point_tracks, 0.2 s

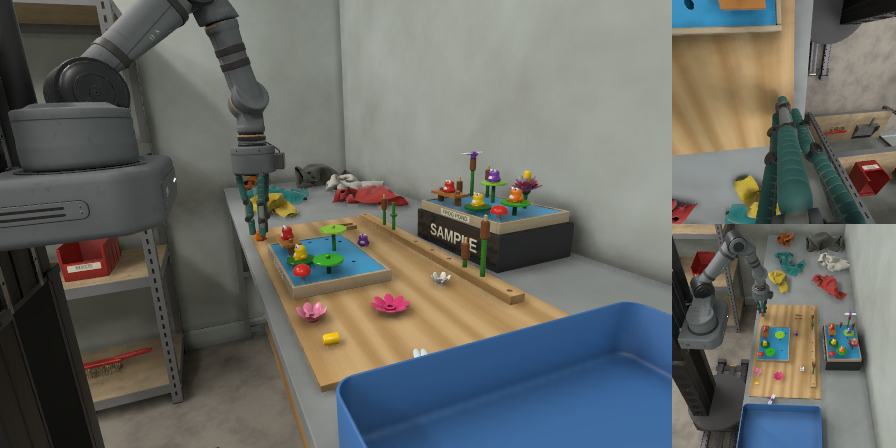R -184 13 905, 3 97 26, -50 24 -83, 20. Base. Camera 279, -5 -96 -26
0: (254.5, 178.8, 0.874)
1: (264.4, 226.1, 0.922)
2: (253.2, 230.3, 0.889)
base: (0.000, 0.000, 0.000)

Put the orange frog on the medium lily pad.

0: (254.4, 175.5, 0.870)
1: (263.9, 223.4, 0.916)
2: (254.5, 227.0, 0.887)
